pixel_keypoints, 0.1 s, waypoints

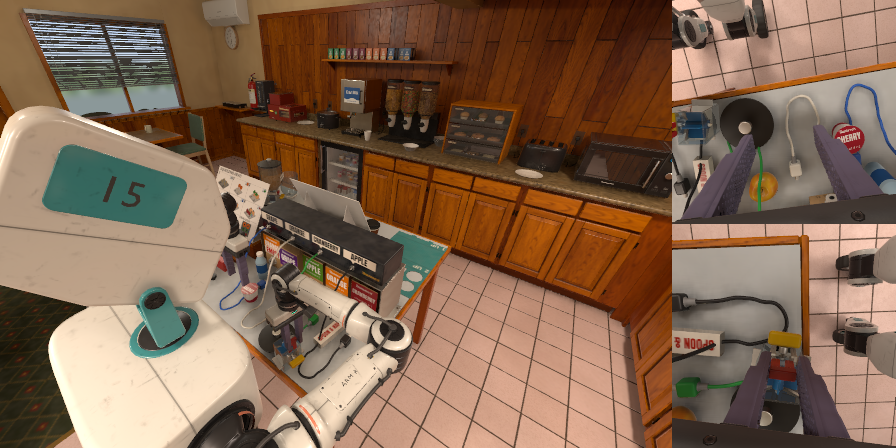R -130 360 857, 0 86 52, -75 34 -57, 29. L -320 171 916, -1 85 52, -77 -34 54, 66. Base. Camera 900, 1 -86 -52

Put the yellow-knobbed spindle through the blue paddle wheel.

R454637510460674499454679519 L395532500395568500410585500 B500500500
